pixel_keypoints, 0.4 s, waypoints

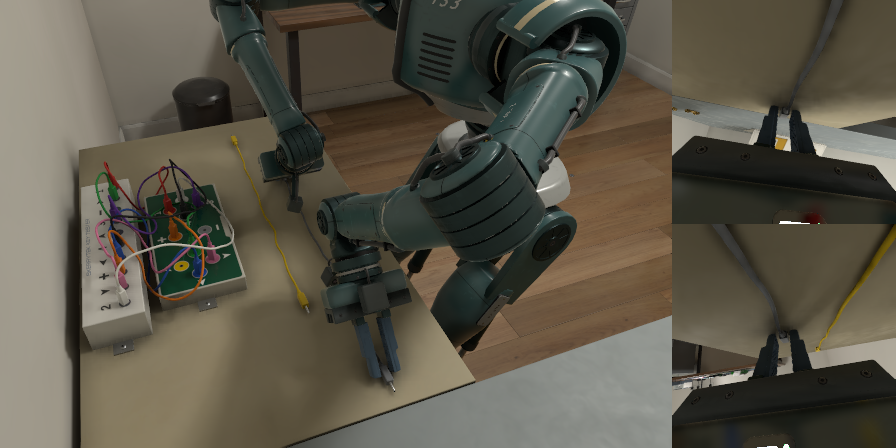R -104 -101 1093, -22 12 97, -94 23 -25, 18. L 64 191 738, 25 97 -7, 94 -23 27, 18. Base. Camera 634, -1 -77 -64

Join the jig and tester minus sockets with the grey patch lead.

R456402500452422498443425502 L524582500553706498540713504 B500500500
